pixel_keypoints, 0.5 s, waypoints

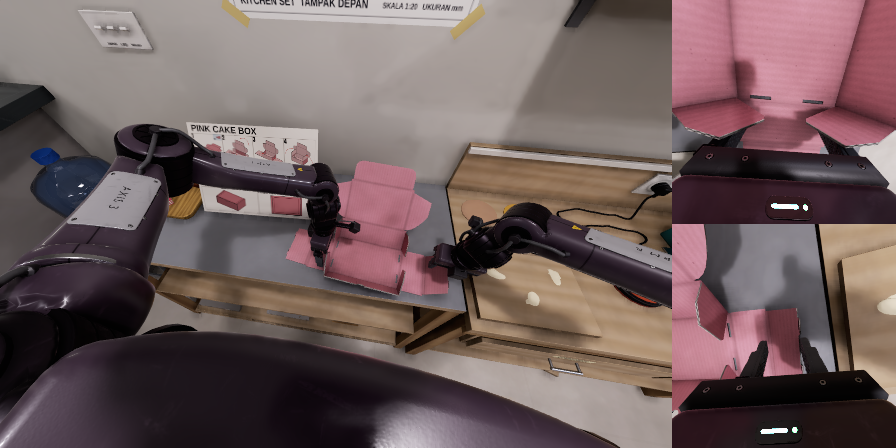R 301 122 643, 0 36 93, 96 26 -10, 46. L -35 80 732, 0 58 81, -26 78 -56, 99. Base. Head 13 54. Camera 657, 0 -58 -81

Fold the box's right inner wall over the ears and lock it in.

R618536474585549478606557481 L487506510483564504493514511 B500500500
